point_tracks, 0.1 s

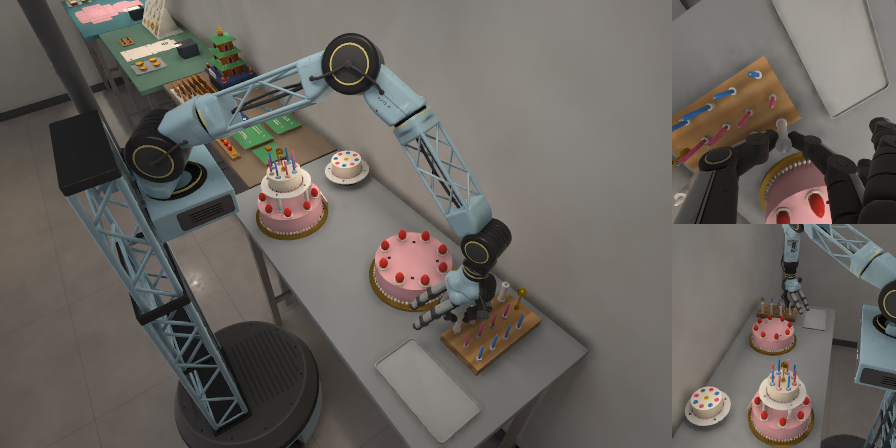R 320 239 1116, -1 72 69, -100 0 -1, 9, tips 0 -19 176, 30 113 166, 0 14 178, -30 114 166. Camera 1075, -8 -72 -69
0: (468.8, 286.4, 1.033)
1: (464.2, 315.1, 1.116)
2: (453.0, 315.1, 1.116)
3: (0.000, -0.019, 0.176)
4: (0.030, 0.113, 0.166)
5: (0.000, 0.014, 0.178)
6: (-0.030, 0.114, 0.166)

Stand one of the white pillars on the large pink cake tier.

0: (463.4, 274.4, 1.019)
1: (457.4, 304.3, 1.102)
2: (449.6, 304.3, 1.102)
3: (0.000, -0.007, 0.171)
4: (0.030, 0.105, 0.171)
5: (0.000, -0.004, 0.170)
6: (-0.030, 0.106, 0.171)
